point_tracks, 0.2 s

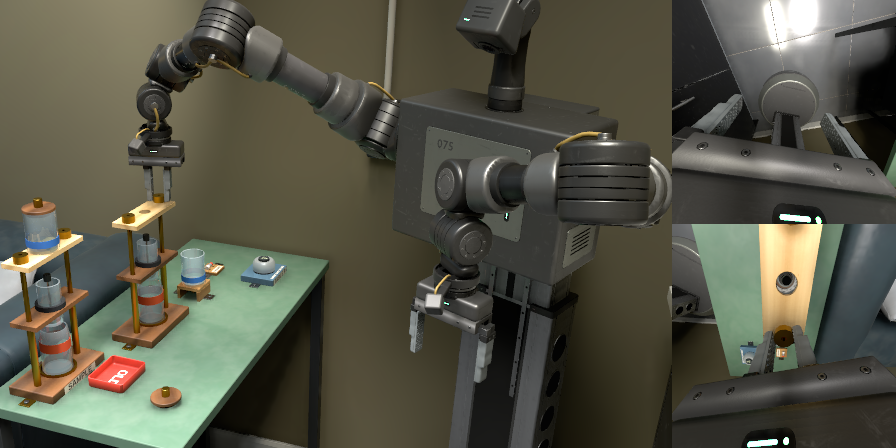R -389 -63 1626, -4 93 37, -100 -4 0, 26. L 175 210 1162, -3 93 37, -74 -27 62, 110. Base. Camera 853, 3 -93 -37
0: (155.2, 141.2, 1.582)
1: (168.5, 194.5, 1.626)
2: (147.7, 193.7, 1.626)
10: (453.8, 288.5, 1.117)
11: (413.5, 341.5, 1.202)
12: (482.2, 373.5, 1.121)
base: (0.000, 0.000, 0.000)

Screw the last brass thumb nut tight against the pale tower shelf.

0: (155.0, 141.3, 1.581)
1: (161.4, 195.1, 1.621)
2: (154.4, 193.3, 1.630)
10: (453.6, 288.5, 1.117)
11: (413.3, 341.5, 1.202)
12: (482.0, 373.6, 1.121)
